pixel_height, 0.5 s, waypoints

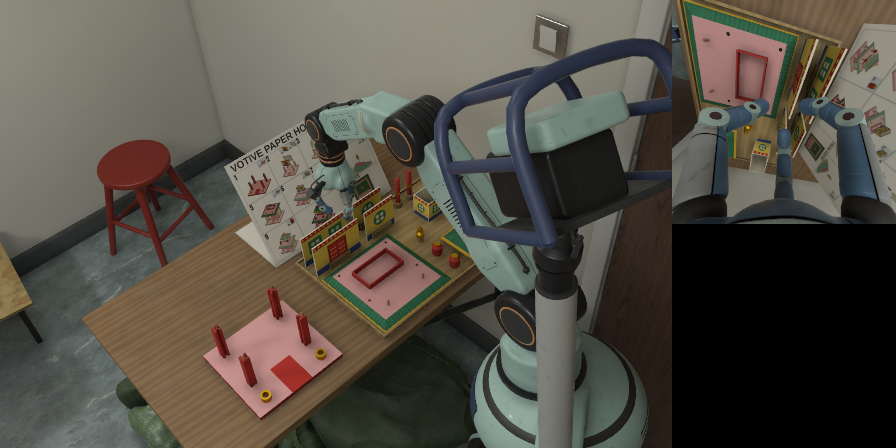R -102 1176 1269, 3 100 -3, -43 4 90, 39, tips 0 -28 146, 24 14 147, -24 14 146. Base. Camera 1376, -7 69 72, 100 10 0

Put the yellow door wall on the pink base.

R330223147499468501501t500500500i500500499m500500500
